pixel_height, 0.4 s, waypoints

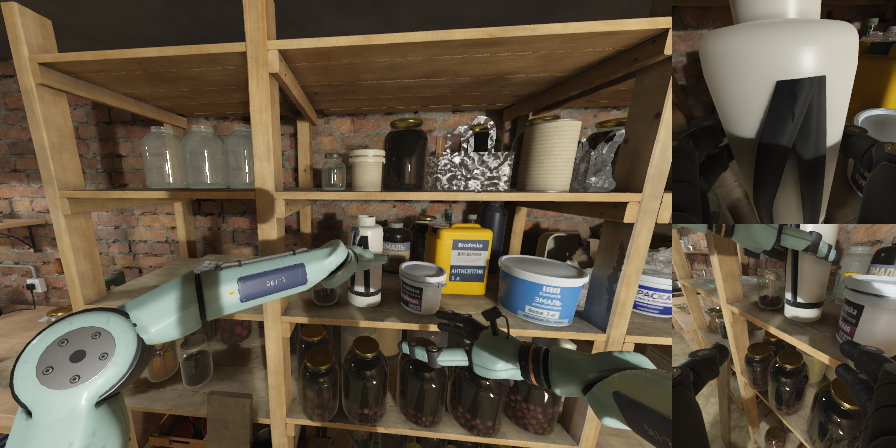R 211 341 459, -59 27 76, 80 2 60, 128, tips 0 -76 176, 15 74 178, -15 74 178. L 93 235 700, 37 24 90, 93 0 -38, 100, tips 0 63 177, 15 -60 178, -15 -59 178. Camera 392, 0 18 98, 100 0 0

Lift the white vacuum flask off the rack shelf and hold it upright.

R427332051500501500501t500500500i500500500m500500500 L364250171500500500485t500476499i500519499m500520499
